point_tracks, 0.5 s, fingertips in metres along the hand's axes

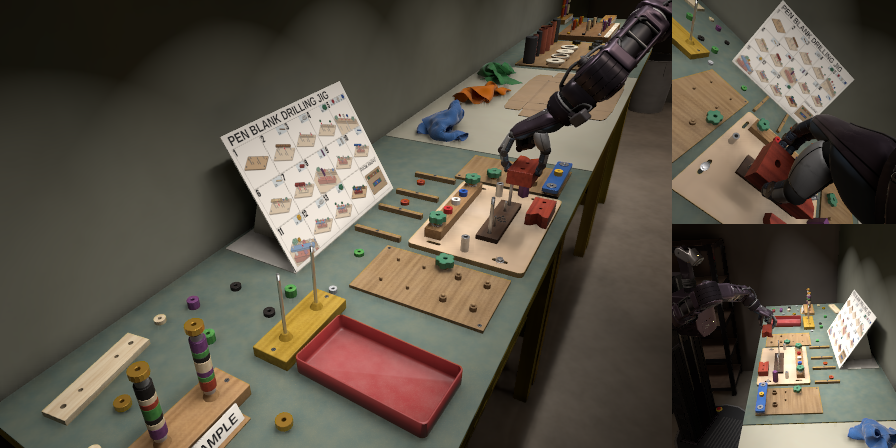R 352 -106 969, 5 86 51, -84 -24 48, 41, tips 13 11 105, 20 65 105, 5 65 106, -9 36 47, -18 35 43. Base. Camera 588, -5 -86 -51
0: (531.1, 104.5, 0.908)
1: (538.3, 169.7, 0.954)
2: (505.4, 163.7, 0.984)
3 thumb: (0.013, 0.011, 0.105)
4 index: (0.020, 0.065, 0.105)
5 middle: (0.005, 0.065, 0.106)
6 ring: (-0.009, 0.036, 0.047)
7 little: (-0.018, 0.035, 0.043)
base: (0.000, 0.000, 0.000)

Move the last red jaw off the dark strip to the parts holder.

0: (532.4, 163.6, 0.951)
1: (535.7, 222.5, 1.000)
2: (511.6, 217.0, 1.022)
3 thumb: (0.013, 0.030, 0.102)
4 index: (0.019, 0.056, 0.104)
5 middle: (0.004, 0.055, 0.103)
